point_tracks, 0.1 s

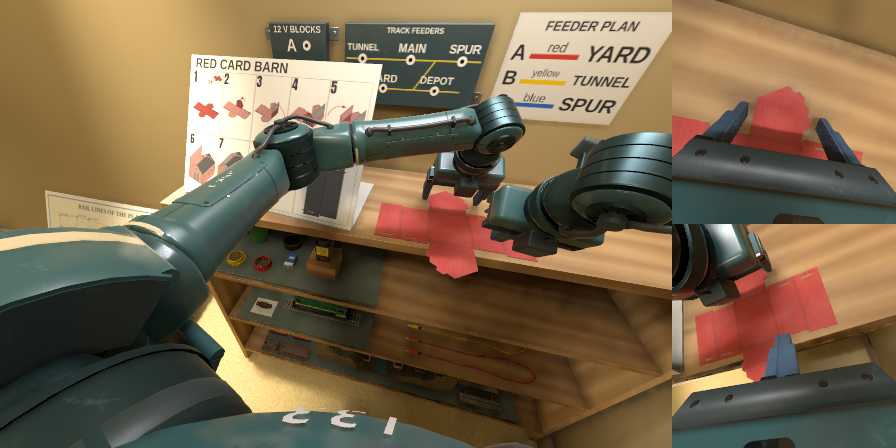R 264 16 407, 12 24 96, 94 28 -19, 0. L 251 -61 553, 12 38 92, 97 15 -19, 95. Base. Camera 331, 0 -77 -64
0: (551.7, 211.7, 0.291)
1: (492.8, 231.1, 0.409)
2: (506.0, 234.7, 0.405)
10: (470.3, 161.9, 0.443)
11: (478.2, 198.5, 0.543)
12: (422.7, 191.9, 0.564)
base: (0.000, 0.000, 0.000)

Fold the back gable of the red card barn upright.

0: (551.7, 212.4, 0.291)
1: (492.7, 231.3, 0.408)
2: (506.3, 235.0, 0.404)
10: (469.0, 160.3, 0.446)
11: (478.0, 199.6, 0.541)
12: (422.7, 190.0, 0.567)
